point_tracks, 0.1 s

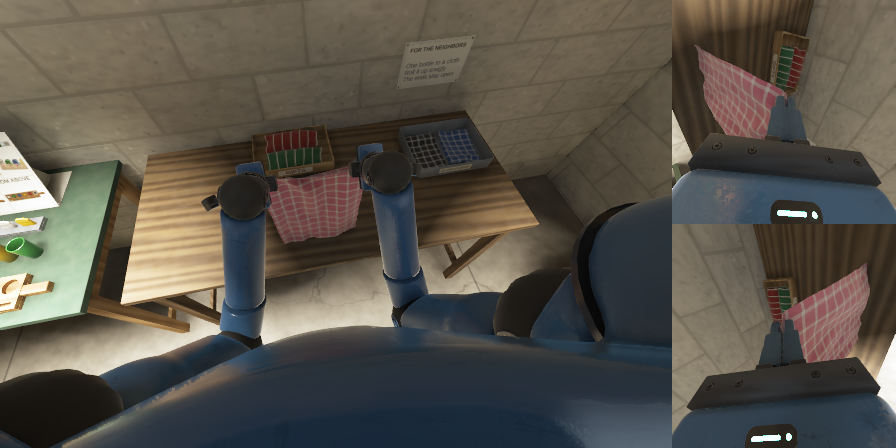R 62 -153 673, -14 -28 95, 13 94 30, 6. L -185 -109 649, -14 -29 95, -14 -94 -31, 2. Base. Camera 932, 0 -48 -88
0: (372.4, 166.8, 0.560)
1: (358.7, 157.8, 0.669)
2: (359.8, 168.1, 0.677)
10: (252.1, 186.6, 0.536)
11: (258.8, 174.4, 0.646)
12: (260.8, 183.3, 0.653)
base: (0.000, 0.000, 0.000)

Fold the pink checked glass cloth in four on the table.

0: (372.3, 166.8, 0.559)
1: (358.7, 158.2, 0.669)
2: (359.7, 167.8, 0.677)
10: (251.9, 186.6, 0.536)
11: (258.6, 174.2, 0.646)
12: (260.7, 183.5, 0.653)
base: (-0.014, -0.046, 0.000)
